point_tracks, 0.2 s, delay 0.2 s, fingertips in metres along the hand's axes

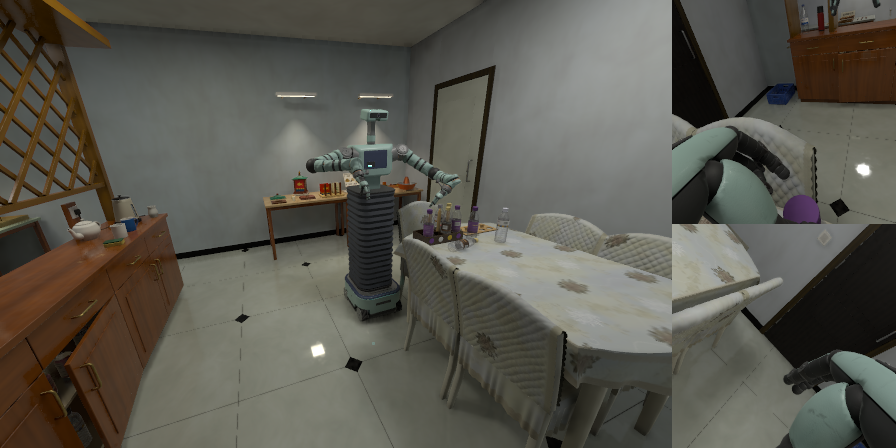R 166 -159 1431, 4 95 32, 32 29 -90, 81, tips 13 -10 103, 18 89 104, 3 90 105. L 610 -123 1582, -44 74 51, 47 -30 83, 29, tips 13 -11 104, 13 -68 105, 5 -37 62. Base. Camera 675, -4 -95 -31
0: (363.4, 174.6, 1.392)
1: (360.1, 194.0, 1.476)
2: (367.4, 197.3, 1.385)
3 thumb: (0.013, -0.010, 0.103)
4 index: (0.018, 0.089, 0.104)
5 middle: (0.003, 0.090, 0.105)
10: (442.9, 188.7, 1.521)
11: (430.9, 202.9, 1.602)
12: (429.8, 204.7, 1.562)
13 thumb: (0.013, -0.011, 0.104)
14 index: (0.013, -0.068, 0.105)
15 middle: (0.005, -0.037, 0.062)
base: (0.000, 0.000, 0.000)

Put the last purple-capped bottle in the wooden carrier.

0: (363.5, 174.6, 1.393)
1: (360.1, 193.9, 1.476)
2: (367.4, 197.2, 1.386)
10: (452.3, 184.1, 1.534)
11: (441.4, 199.7, 1.610)
12: (442.1, 201.8, 1.564)
13 thumb: (0.013, -0.009, 0.104)
14 index: (0.013, -0.069, 0.105)
